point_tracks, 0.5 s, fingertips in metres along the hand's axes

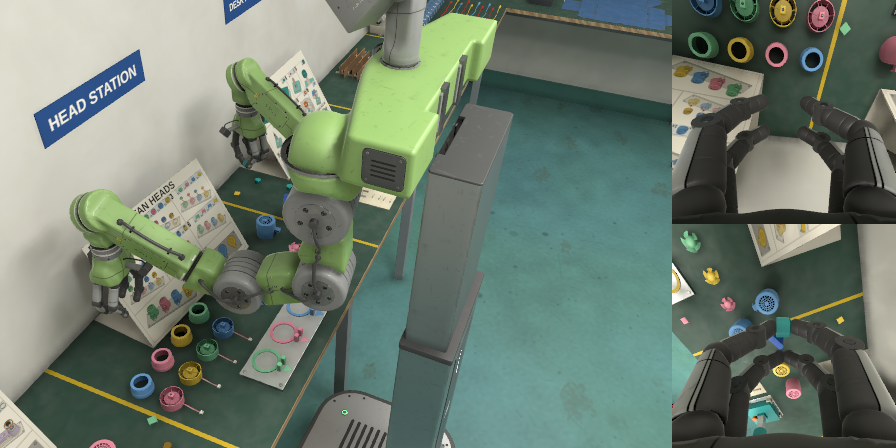R -235 -179 1688, -2 77 64, -74 -44 50, 8, tips 19 -12 146, 18 12 146, -18 5 146, -18 -6 146. L -460 169 1311, -3 77 64, -29 61 -74, 30, tips 18 23 146, 18 -23 147, -18 -23 147, -18 23 146. Base. Camera 1197, 3 -77 -64
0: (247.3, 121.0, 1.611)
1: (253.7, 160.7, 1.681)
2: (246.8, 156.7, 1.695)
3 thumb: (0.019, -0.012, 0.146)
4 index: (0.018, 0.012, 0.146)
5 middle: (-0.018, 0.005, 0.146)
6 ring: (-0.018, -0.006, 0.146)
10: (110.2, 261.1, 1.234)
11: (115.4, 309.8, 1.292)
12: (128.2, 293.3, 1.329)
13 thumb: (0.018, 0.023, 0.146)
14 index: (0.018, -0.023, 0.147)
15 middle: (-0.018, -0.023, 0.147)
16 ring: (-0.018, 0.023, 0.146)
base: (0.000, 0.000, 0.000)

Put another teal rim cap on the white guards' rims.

0: (247.6, 120.9, 1.612)
1: (252.9, 160.1, 1.684)
2: (248.0, 157.3, 1.694)
3 thumb: (0.019, -0.001, 0.141)
4 index: (0.018, -0.003, 0.139)
5 middle: (-0.018, -0.009, 0.139)
6 ring: (-0.018, 0.008, 0.139)
10: (110.7, 260.6, 1.234)
11: (115.7, 309.4, 1.292)
12: (128.5, 293.0, 1.330)
14 index: (0.018, -0.024, 0.146)
15 middle: (-0.018, -0.023, 0.146)
base: (-0.088, -0.100, 0.009)
